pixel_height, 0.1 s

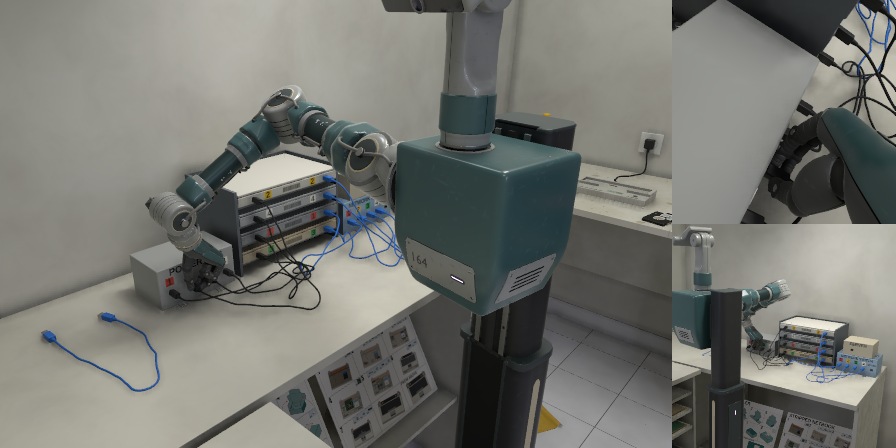R -326 591 1082, -28 96 -1, 66 20 72, 8, tips 15 36 124, 23 59 125, 7 58 125, -10 43 56, -22 42 51. Base. Camera 639, 0 38 92, 100 1 0

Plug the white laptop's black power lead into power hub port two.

R194283049500500500492t503524490i499491496m498486492r500500500l501500500 B500500500
